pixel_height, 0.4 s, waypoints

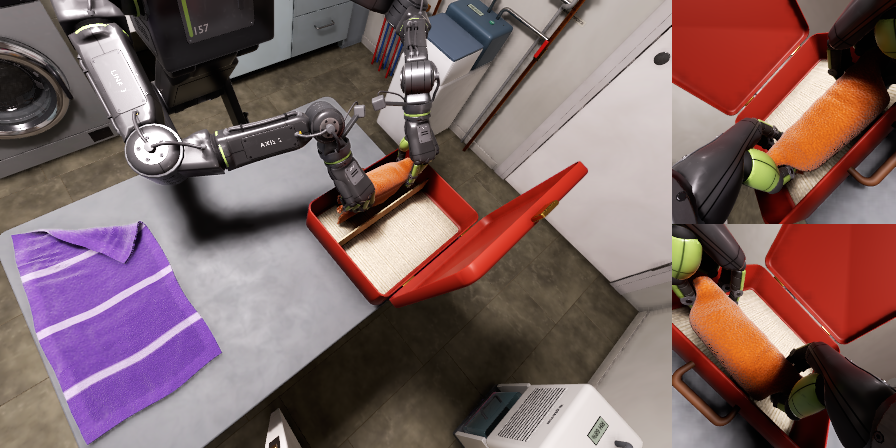R 145 661 397, 0 100 1, 78 1 -62, 18, tips 16 30 124, 23 72 124, 7 54 128, -10 43 56, -22 42 51. L 286 659 506, -1 100 1, -43 -1 90, 15, tips 19 -37 123, 23 -86 128, 7 -48 126, -10 -43 56, -22 -42 51. Base. Camera 737, 15 88 45, 99 -16 0

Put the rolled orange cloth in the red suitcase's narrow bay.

R348210041502500502485t501526491i500500500m497481489r500500500l501499500 L399178043503500501485t499482493i500500500m497514492r500500500l501500500 B500500500
